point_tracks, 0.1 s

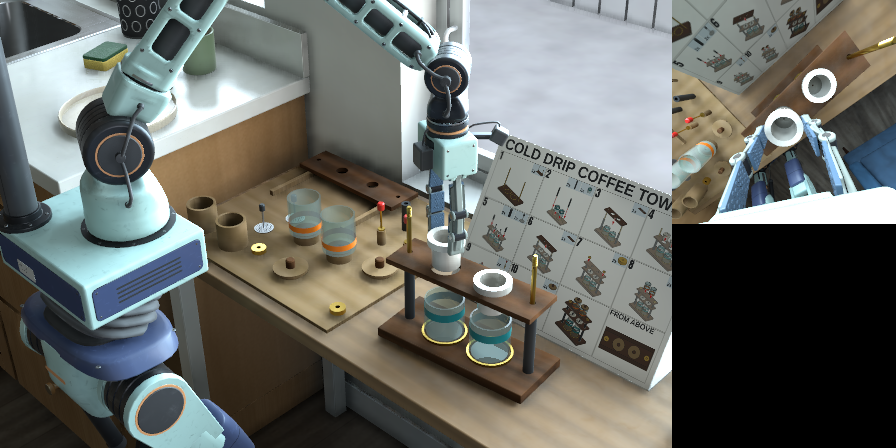R 177 11 1711, 4 85 53, 34 49 -81, 61. Base. Camera 1881, -4 -85 -53
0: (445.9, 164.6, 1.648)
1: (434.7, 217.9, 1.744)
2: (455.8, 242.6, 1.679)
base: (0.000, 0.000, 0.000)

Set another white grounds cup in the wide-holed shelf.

0: (445.7, 175.7, 1.658)
1: (435.8, 229.7, 1.750)
2: (454.0, 251.3, 1.694)
